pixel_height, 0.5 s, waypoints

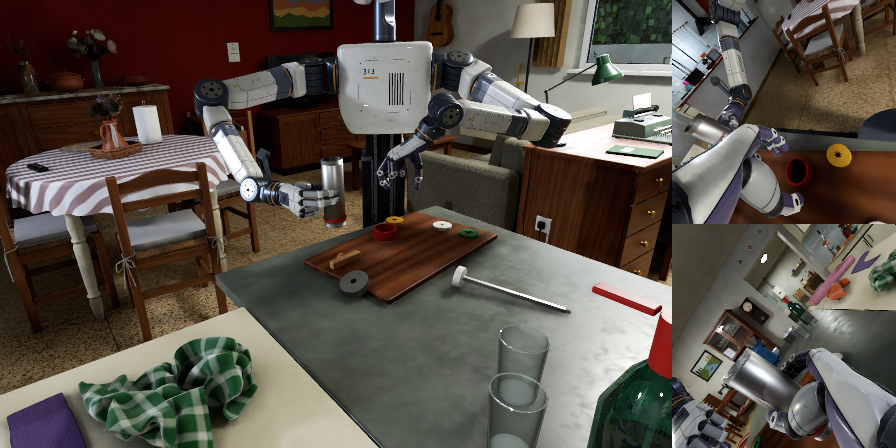R -22 348 1072, 100 0 9, 9 0 -100, 46, tips 15 17 124, 24 78 125, 7 78 125, -10 43 56, -22 42 51. L 163 365 1171, 0 100 -1, 98 0 -21, 62, tips 15 -8 124, 24 -85 126, 6 -85 125, -10 -40 66, -22 -39 60. Base. Camera 519, -1 37 93, 100 4 0

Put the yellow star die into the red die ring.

R332191172500500500485t504536489i497481496m499481495r500500500l501499501 L394205066500557499501t500500500i500500500m500500500l500500500 B500500500
